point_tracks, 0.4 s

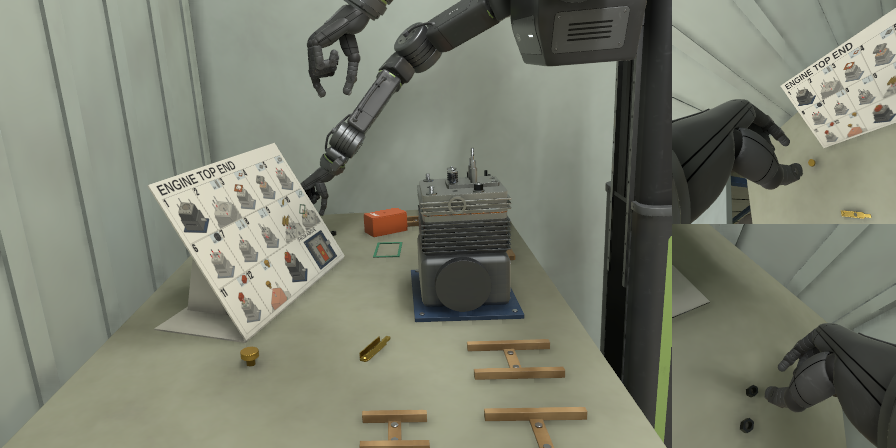R -54 -32 1500, 8 96 27, -95 -1 31, 12, tips 13 22 104, 13 57 105, 5 37 62, -8 34 55, -18 33 50. L -2 -202 880, 8 96 27, 99 -5 -12, 14, tips 12 -21 104, 13 -59 106, 5 -37 62, -8 -33 55, -18 -33 50. Base. Camera 1184, -8 -96 -27
0: (309.3, 163.8, 1.468)
1: (319.7, 210.4, 1.495)
2: (307.7, 210.4, 1.505)
3: (0.013, 0.022, 0.104)
4: (0.013, 0.057, 0.105)
5: (0.005, 0.037, 0.062)
6: (-0.008, 0.034, 0.055)
7: (-0.018, 0.033, 0.050)
10: (326.8, 2.0, 0.847)
11: (344.8, 86.7, 0.878)
12: (322.1, 88.4, 0.882)
13: (0.012, -0.021, 0.104)
14: (0.013, -0.059, 0.106)
15: (0.005, -0.037, 0.062)
16: (-0.008, -0.033, 0.055)
17: (-0.018, -0.033, 0.050)
base: (0.000, 0.000, 0.000)

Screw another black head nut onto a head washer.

0: (310.9, 169.3, 1.470)
1: (321.3, 215.8, 1.498)
2: (309.3, 215.7, 1.508)
5: (0.005, 0.037, 0.063)
6: (-0.008, 0.034, 0.056)
7: (-0.018, 0.033, 0.051)
10: (326.9, 1.9, 0.848)
11: (345.0, 86.6, 0.878)
12: (322.1, 88.3, 0.882)
14: (0.012, -0.059, 0.105)
15: (0.005, -0.037, 0.063)
17: (-0.018, -0.033, 0.049)
